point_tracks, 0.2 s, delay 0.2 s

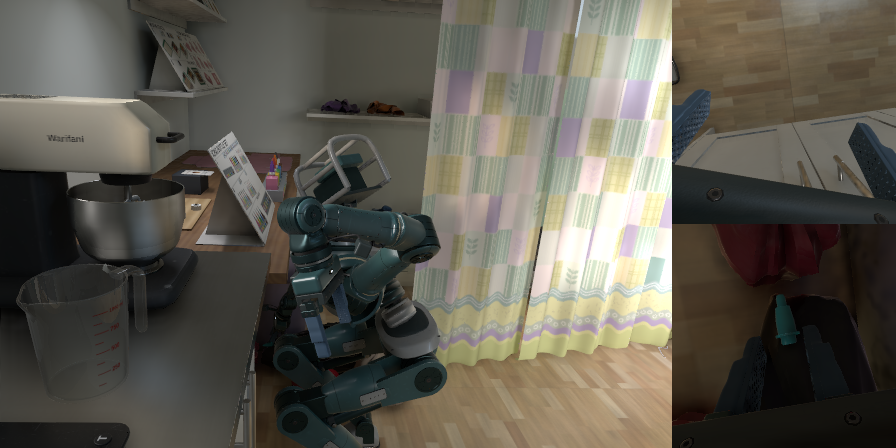R -287 506 2187, -40 80 44, -10 -52 85, 31. L -3 184 826, 26 95 20, -29 27 -92, 110. Base. Camera 1321, 5 -95 -30
0: (280.8, 316.1, 2.134)
1: (271.4, 339.2, 2.166)
2: (271.5, 331.2, 2.209)
10: (314.5, 265.3, 0.802)
11: (321.0, 350.2, 0.766)
12: (343.8, 313.9, 0.886)
base: (0.000, 0.000, 0.000)

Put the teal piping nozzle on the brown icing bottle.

0: (277.9, 318.4, 2.147)
1: (268.7, 341.8, 2.175)
2: (269.1, 334.0, 2.219)
10: (314.6, 265.5, 0.802)
11: (321.2, 350.4, 0.766)
12: (343.9, 314.1, 0.885)
